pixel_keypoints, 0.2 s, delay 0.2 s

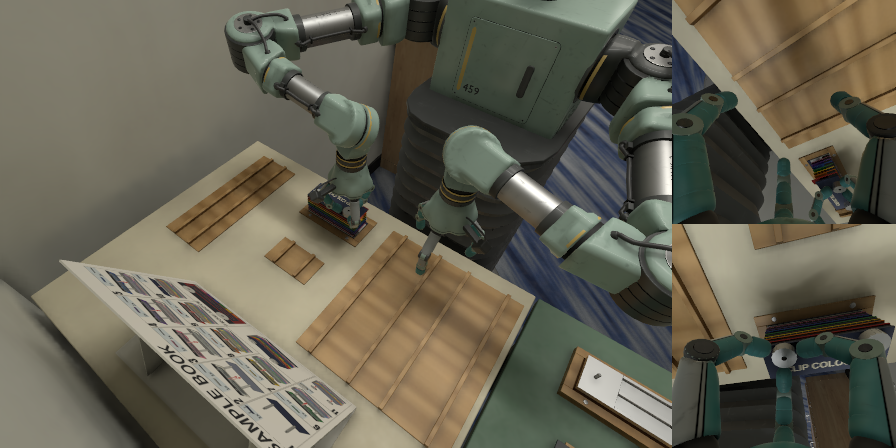R 29 -24 856, -1 64 77, -20 -76 62, 30, tips 0 -24 133, 20 11 132, -20 12 132. L 200 46 750, -1 63 77, -62 61 -50, 110, tips 0 63 147, 55 -31 147, -54 -32 147. Base. Camera 708, 1 -64 -77

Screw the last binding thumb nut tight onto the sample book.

R513424499523487511499478489t500500500i499499500m500501500 L614472500582567498616502502t500500500i500500500m500500500 B500500500
